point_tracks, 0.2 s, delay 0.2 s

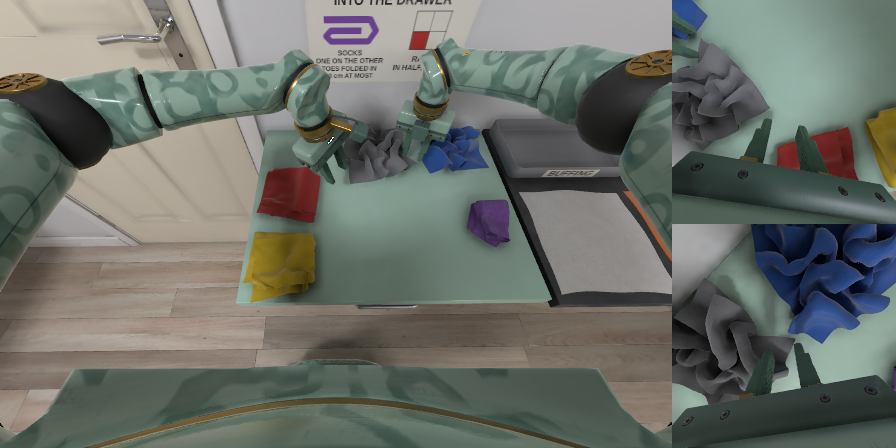R 197 -180 647, 2 50 87, 91 35 -22, 28. L 0 -117 563, 26 43 86, -61 77 -21, 34. Base. Head 0 60. Camera 1271, 0 -50 -87
0: (426.5, 110.2, 0.542)
1: (403.2, 149.1, 0.652)
2: (421.9, 154.7, 0.641)
10: (317.8, 129.4, 0.460)
11: (327.3, 179.2, 0.558)
12: (342.3, 161.4, 0.569)
base: (0.000, 0.000, 0.000)
head: (-0.001, 1.052)

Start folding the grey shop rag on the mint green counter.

0: (423.0, 120.6, 0.564)
1: (401.1, 156.5, 0.674)
2: (419.0, 162.0, 0.663)
10: (317.8, 129.4, 0.460)
11: (327.3, 179.2, 0.558)
12: (342.2, 161.4, 0.569)
head: (-0.001, 1.053)
